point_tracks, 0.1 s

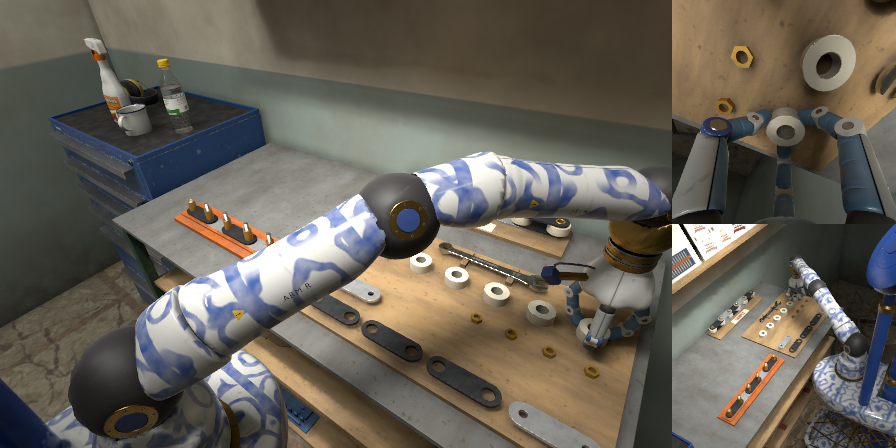R 409 171 604, 8 82 57, 62 -49 61, 35, tips 0 -24 146, 22 13 146, -22 13 146. Base. Camera 542, -7 -81 -58
0: (619.3, 274.7, 0.535)
1: (589.1, 342.1, 0.587)
2: (596.3, 319.4, 0.620)
3: (0.000, -0.024, 0.146)
4: (0.022, 0.013, 0.146)
5: (-0.022, 0.013, 0.146)
base: (0.000, 0.000, 0.000)

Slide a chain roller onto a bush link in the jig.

0: (622.4, 266.8, 0.527)
1: (592.5, 332.6, 0.583)
2: (597.7, 316.2, 0.608)
3: (0.000, -0.005, 0.137)
4: (-0.002, -0.002, 0.132)
5: (0.002, 0.000, 0.133)
